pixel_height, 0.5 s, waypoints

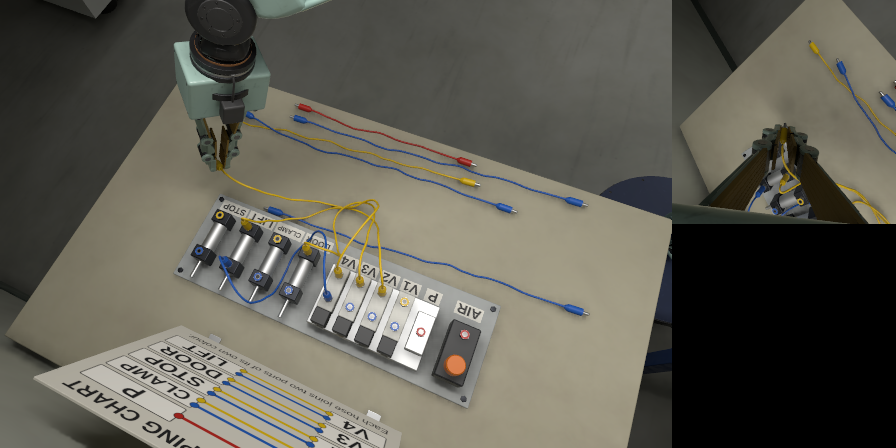R -275 711 430, -33 94 -10, 86 34 37, 12. Camera 839, -7 92 37, 100 8 0

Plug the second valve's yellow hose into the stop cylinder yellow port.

R211180134448529487488
